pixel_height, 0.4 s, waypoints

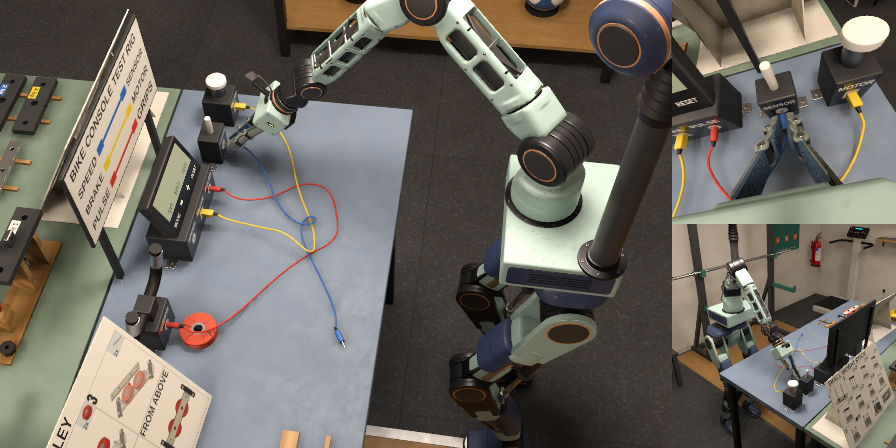R -290 1463 1300, -66 75 10, 15 0 99, 10. Base. Camera 1523, -3 81 58, 100 4 0

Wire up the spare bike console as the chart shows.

R234138059500500501490 B500500500
